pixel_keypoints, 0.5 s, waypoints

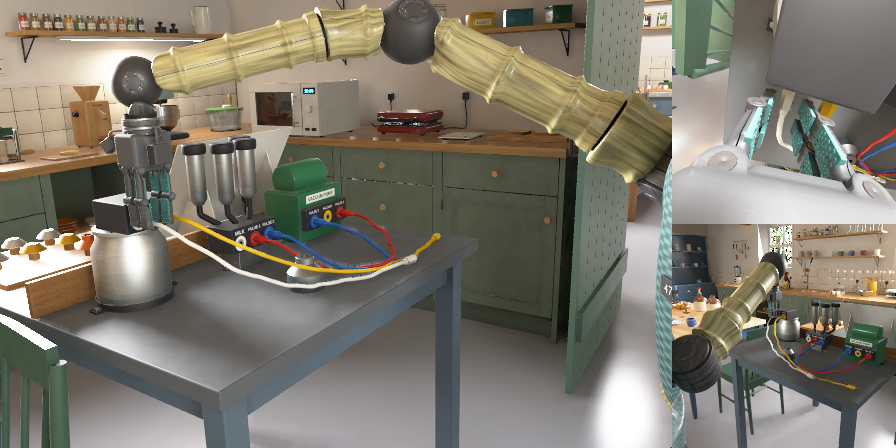R -328 -15 1096, 4 97 25, 59 -22 78, 32. Camera 433, -4 -97 -25

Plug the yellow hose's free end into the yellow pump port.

R346350508340455509363447508
